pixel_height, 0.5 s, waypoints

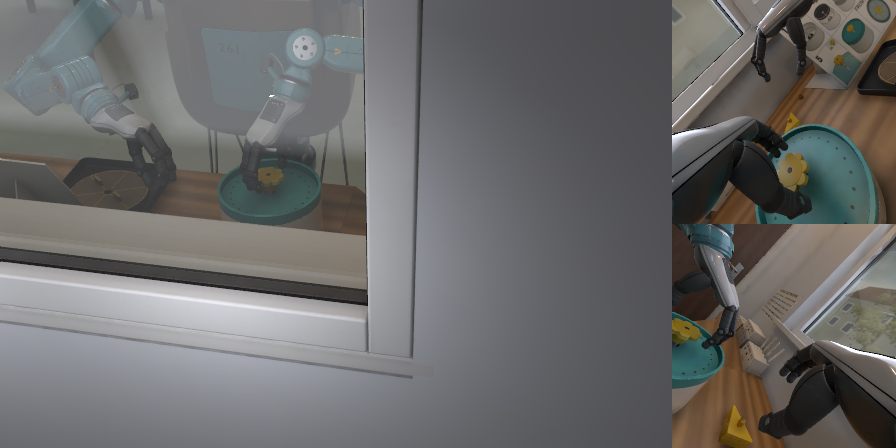R -317 776 1201, 34 87 -36, 60 -50 -63, 60, tips 15 9 125, 21 84 125, 4 84 125. L -146 827 1282, -2 100 1, 53 1 85, 68, tips 15 -5 124, 22 -88 125, 4 -87 125. Camera 960, -2 59 81, 100 3 0

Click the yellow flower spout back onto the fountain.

R157176184500500500501t500500500i500500500m500500500 L289144184500500499522t500511500i500488500m501487500
